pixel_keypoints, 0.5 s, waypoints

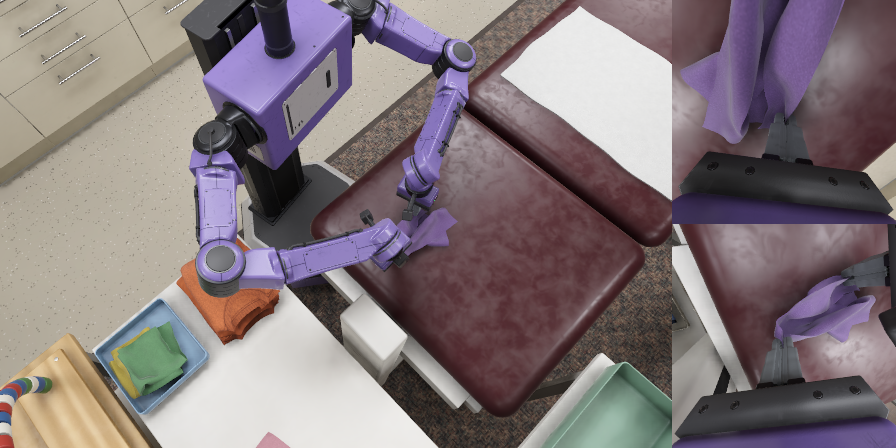R 146 79 1249, 22 22 95, 69 -72 0, 3. L 214 -41 1362, 7 41 91, -85 -46 28, 4. Base. Camera 2024, -4 -40 -92

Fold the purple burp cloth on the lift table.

R551534500553553500561540500 L586434486575462488585471486 B500500500
